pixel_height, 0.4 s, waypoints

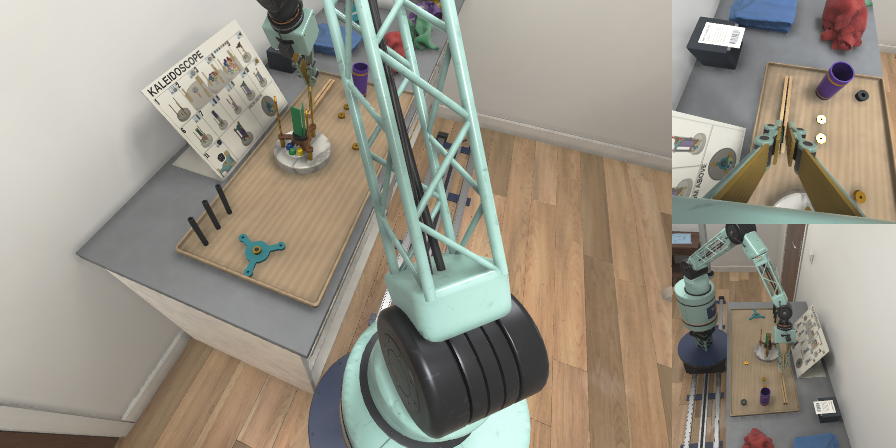R -86 584 995, 16 90 39, 92 0 -39, 9. Base. Camera 718, 0 82 57, 100 0 0

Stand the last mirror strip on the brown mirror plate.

R309076137500500500491 B500500500
